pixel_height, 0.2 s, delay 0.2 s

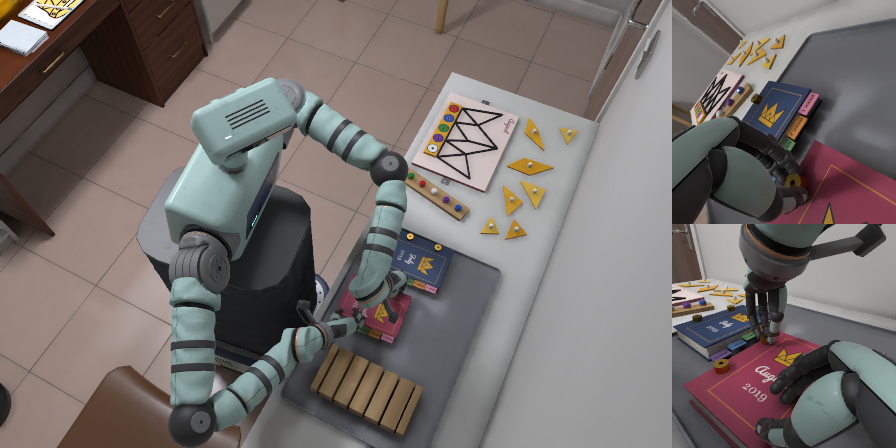R 6 1390 542, 9 70 70, 99 -1 -11, 23, tips 13 22 104, 20 57 105, 5 57 105. L 127 1391 593, 0 100 0, -66 0 -75, 9, tips 13 -28 104, 20 -50 105, 5 -51 105. Base. Camera 1438, -1 87 50, 100 2 0

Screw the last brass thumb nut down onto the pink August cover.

R347312044500500501503t500500500i500500500m500505502 L394292047500500500507t500504500i500496500m500497500 B500500500
